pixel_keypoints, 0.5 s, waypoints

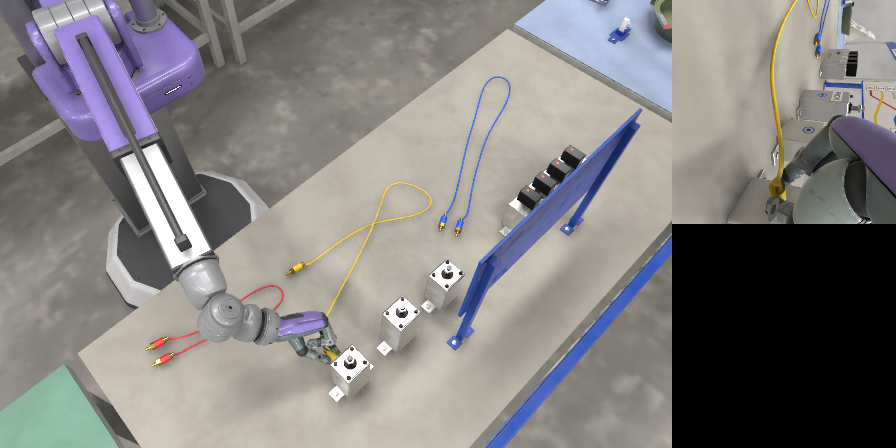R -15 251 1021, 53 80 29, 71 -61 36, 0, tips 16 42 121, 18 65 123, 7 33 70, -8 28 64, -17 31 56. Base. Camera 1053, -4 -52 -85

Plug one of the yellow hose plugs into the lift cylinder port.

R460631498490710497500696499t504532480i504464485m500500499r500500499l500500501 B500500500
